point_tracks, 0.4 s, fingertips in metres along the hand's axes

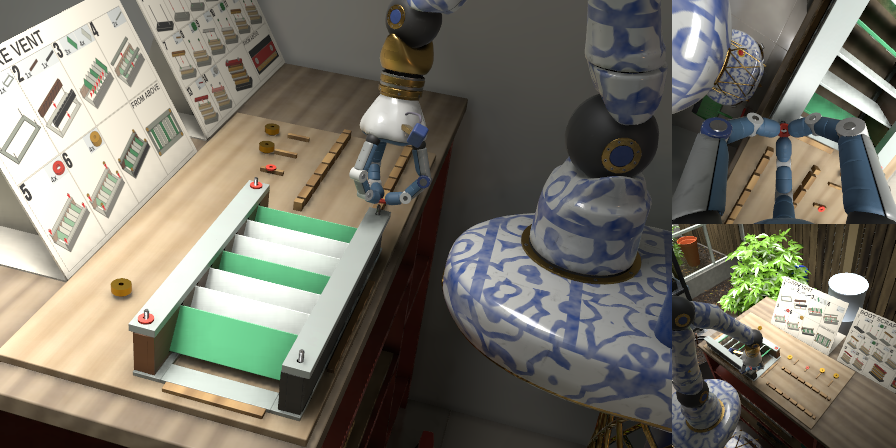R 61 -31 1250, -16 95 28, -96 -22 20, 12, tips 0 -14 133, 12 7 132, -12 7 132. Camera 707, 9 -85 -51
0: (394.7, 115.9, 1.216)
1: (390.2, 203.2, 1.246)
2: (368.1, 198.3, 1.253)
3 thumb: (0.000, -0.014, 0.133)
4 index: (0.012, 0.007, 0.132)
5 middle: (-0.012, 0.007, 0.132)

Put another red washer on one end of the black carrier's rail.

0: (393.9, 121.0, 1.218)
1: (385.1, 207.0, 1.250)
2: (371.2, 203.9, 1.254)
3 thumb: (0.000, -0.010, 0.130)
4 index: (0.007, 0.004, 0.129)
5 middle: (-0.007, 0.004, 0.129)
